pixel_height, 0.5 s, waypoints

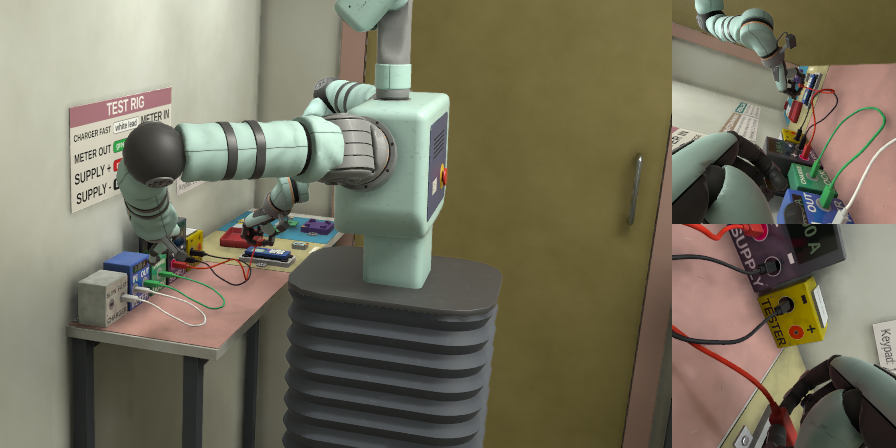R -145 589 2017, 13 90 41, -95 0 31, 3, tips 15 28 90, 16 49 91, 5 38 53. L -314 518 1654, -33 86 39, -31 30 -90, 8, tips 15 -25 91, 15 -54 92, 6 -36 62. Base. Camera 651, 1 25 97, 100 -6 0

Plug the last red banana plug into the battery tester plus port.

R251243064500457500498t501507496i500493496m500500500 L158256132t501500500i500500500m500500500 B500500500
